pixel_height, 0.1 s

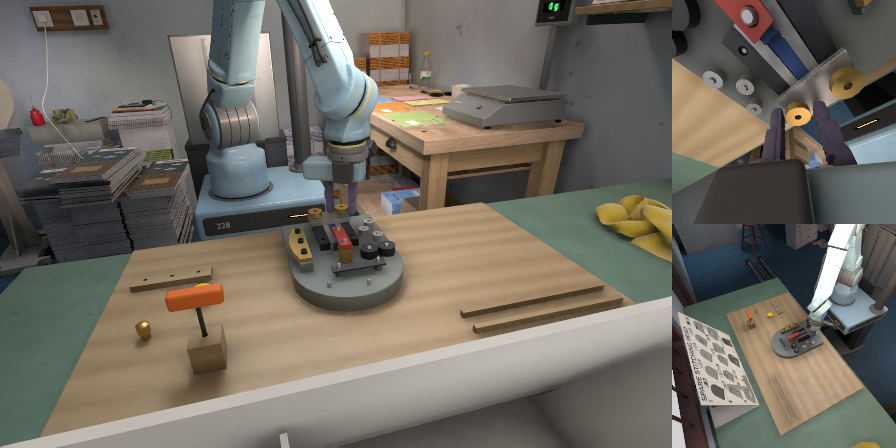R 13 273 624, 0 100 0, -96 0 28, 29. Camera 349, -2 44 90, 100 4 0

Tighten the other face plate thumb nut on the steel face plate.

R348204076500445500500
